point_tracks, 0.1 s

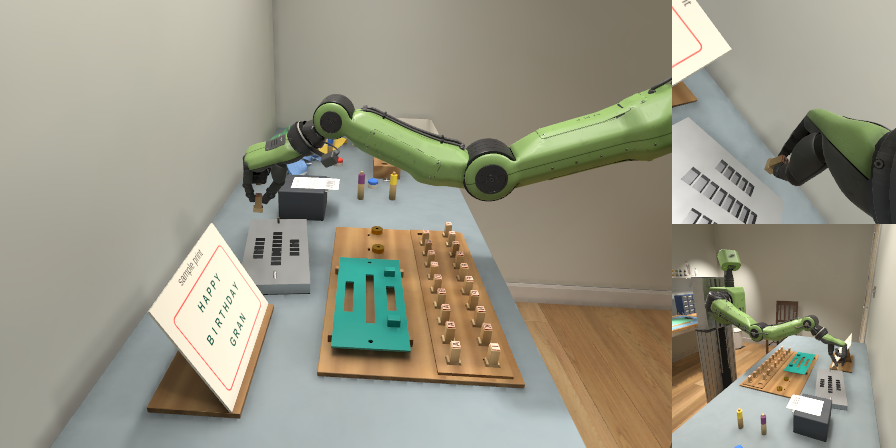R -151 -53 928, -24 72 65, -97 -15 -20, 1, tips 16 35 124, 16 57 126, 6 45 64, -10 42 56. Base. Camera 482, 3 -91 -42
0: (266.8, 144.8, 0.850)
1: (262.9, 196.6, 0.930)
2: (252.0, 194.9, 0.926)
3: (0.016, 0.035, 0.124)
4: (0.016, 0.057, 0.126)
5: (0.006, 0.045, 0.064)
6: (-0.010, 0.042, 0.056)
base: (0.000, 0.000, 0.000)

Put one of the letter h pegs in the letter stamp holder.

0: (266.9, 146.7, 0.857)
1: (263.0, 197.9, 0.937)
2: (252.6, 196.2, 0.933)
3: (0.017, 0.049, 0.119)
4: (0.019, 0.044, 0.121)
5: (0.006, 0.044, 0.063)
6: (-0.010, 0.041, 0.056)
